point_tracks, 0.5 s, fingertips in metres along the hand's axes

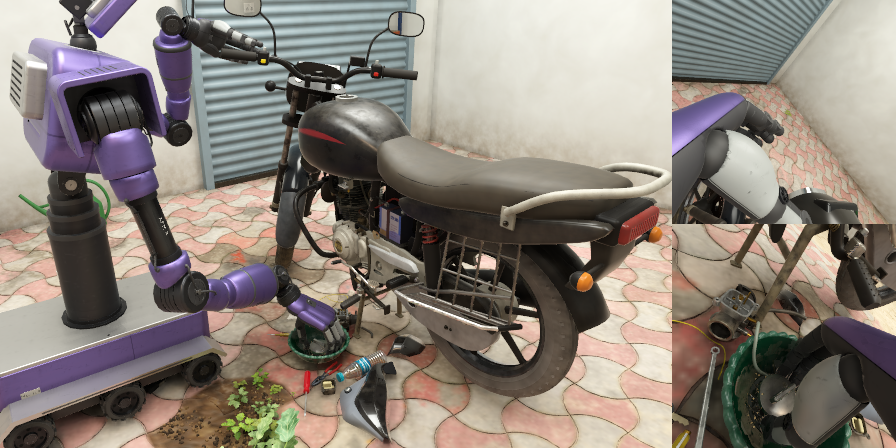R -63 464 2027, 2 91 41, 100 2 -9, 69, tips 26 32 217, 36 130 219, 7 127 219, -22 121 213, -48 125 191. L -328 -720 2119, 95 31 10, 2 25 -97, 168, tips 26 19 216, 37 -182 218, 7 -183 219, -22 -184 213, -49 -181 180. Camera 1285, -1 -91 -41
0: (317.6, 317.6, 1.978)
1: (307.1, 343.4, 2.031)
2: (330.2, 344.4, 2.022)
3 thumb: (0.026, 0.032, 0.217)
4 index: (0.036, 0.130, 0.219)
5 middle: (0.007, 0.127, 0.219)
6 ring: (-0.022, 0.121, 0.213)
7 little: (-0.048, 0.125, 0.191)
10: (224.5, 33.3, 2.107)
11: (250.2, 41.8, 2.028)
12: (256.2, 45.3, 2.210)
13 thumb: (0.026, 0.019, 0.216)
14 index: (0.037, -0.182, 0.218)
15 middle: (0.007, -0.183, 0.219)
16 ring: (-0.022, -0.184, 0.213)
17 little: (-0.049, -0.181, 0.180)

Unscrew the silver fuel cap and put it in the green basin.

0: (317.6, 317.5, 1.977)
1: (309.0, 343.4, 2.030)
2: (328.3, 344.2, 2.023)
3 thumb: (0.027, 0.049, 0.215)
4 index: (0.036, 0.118, 0.218)
5 middle: (0.007, 0.122, 0.218)
13 thumb: (0.026, 0.018, 0.216)
